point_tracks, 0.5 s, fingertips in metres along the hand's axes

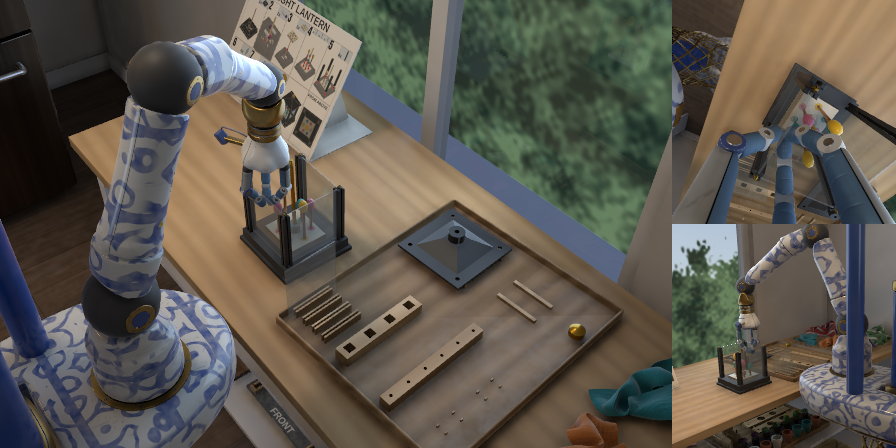R -131 -50 1479, -3 74 67, 80 -38 46, 1, tips 0 -11 146, 7 4 146, -6 4 146. Base. Camera 1135, 0 -73 -68
0: (264.1, 146.0, 1.399)
1: (261.4, 198.9, 1.474)
2: (270.6, 194.8, 1.484)
3 thumb: (0.000, -0.011, 0.146)
4 index: (0.007, 0.004, 0.146)
5 middle: (-0.006, 0.004, 0.146)
base: (0.000, 0.000, 0.000)

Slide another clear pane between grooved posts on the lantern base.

0: (264.0, 147.0, 1.400)
1: (259.9, 200.4, 1.475)
2: (272.0, 195.0, 1.487)
3 thumb: (0.000, -0.014, 0.147)
4 index: (0.009, 0.005, 0.146)
5 middle: (-0.008, 0.005, 0.146)
